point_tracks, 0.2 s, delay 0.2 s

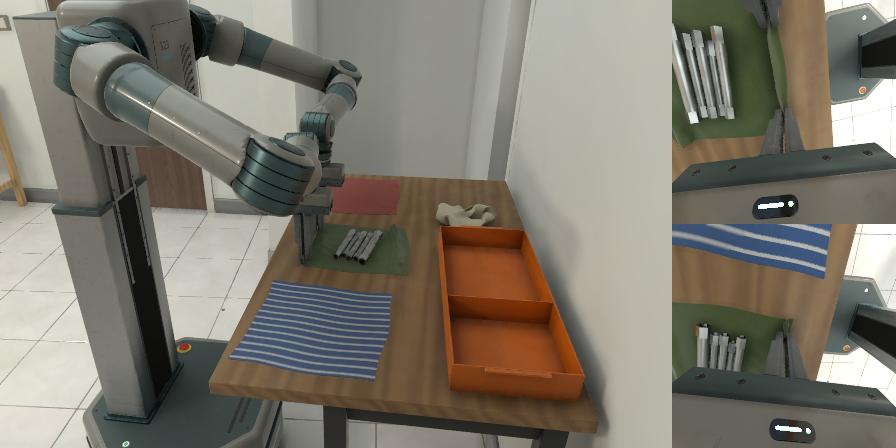R -73 69 1223, 1 88 48, -98 -9 17, 5. L -46 3 1354, 0 91 42, -98 -8 17, 5. Base. Camera 625, -1 -89 -45
0: (301.9, 206.9, 1.165)
1: (309.1, 253.0, 1.221)
2: (298.7, 252.0, 1.225)
10: (316.9, 180.8, 1.303)
11: (312.8, 223.8, 1.356)
12: (322.1, 224.6, 1.352)
base: (0.000, 0.000, 0.000)

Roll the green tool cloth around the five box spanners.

0: (302.6, 208.0, 1.167)
1: (309.0, 253.9, 1.222)
2: (300.7, 253.2, 1.226)
10: (317.9, 181.7, 1.305)
11: (314.8, 224.8, 1.357)
12: (322.3, 225.4, 1.353)
